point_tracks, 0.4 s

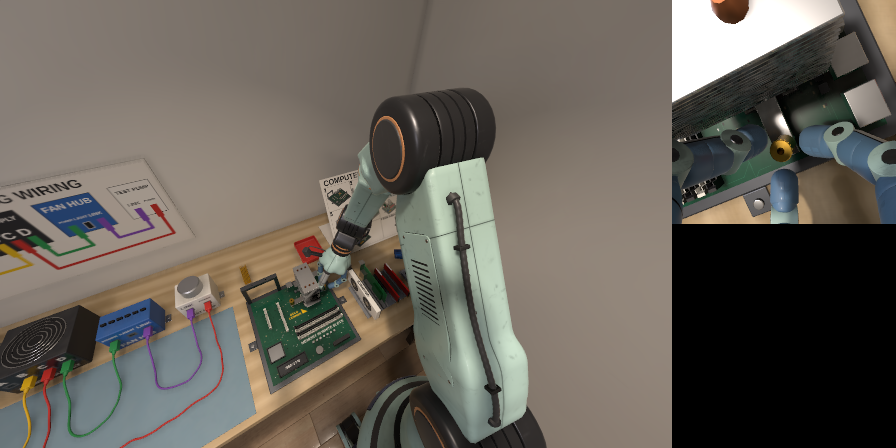R -36 191 718, -33 79 52, 43 -37 82, 24, tips 0 -20 146, 17 10 146, -18 11 146. Base. Camera 697, 0 -71 -70
0: (336.0, 256.1, 0.655)
1: (320.3, 286.8, 0.700)
2: (326.8, 278.7, 0.736)
3: (0.000, -0.020, 0.146)
4: (0.017, 0.010, 0.146)
5: (-0.018, 0.011, 0.146)
base: (0.000, 0.000, 0.000)

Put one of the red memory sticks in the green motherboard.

0: (341.0, 247.4, 0.636)
1: (325.2, 279.7, 0.681)
2: (331.0, 271.4, 0.717)
5: (-0.017, 0.010, 0.146)
